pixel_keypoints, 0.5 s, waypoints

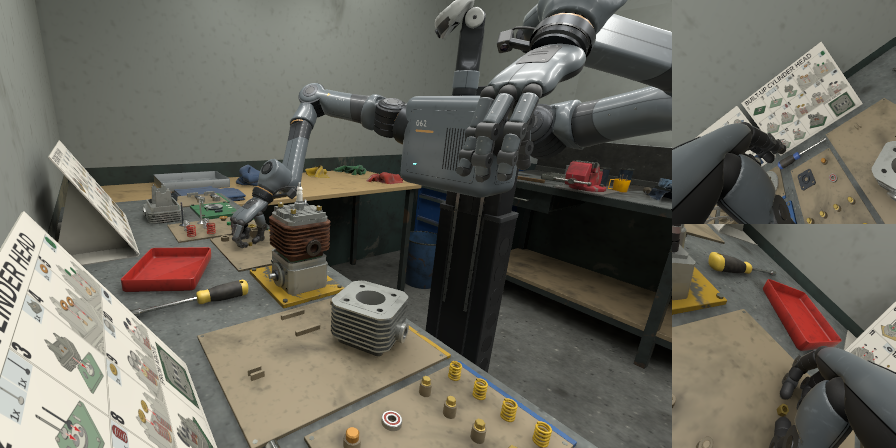R -249 62 1058, -3 95 30, -72 18 -67, 9, tips 17 28 108, 26 64 109, 6 44 75, -13 40 66. L 198 -73 441, -3 96 29, 77 -16 62, 96, tips 17 13 122, 29 -106 123, 6 -107 125, -18 -107 121. Base. Camera 379, 4 -95 -29

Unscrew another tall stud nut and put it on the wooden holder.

R413383399418452399412453406t500502499i500498500m500500500r500500501 L681244500t500500500i500500500m500500500r500500500 B500500500
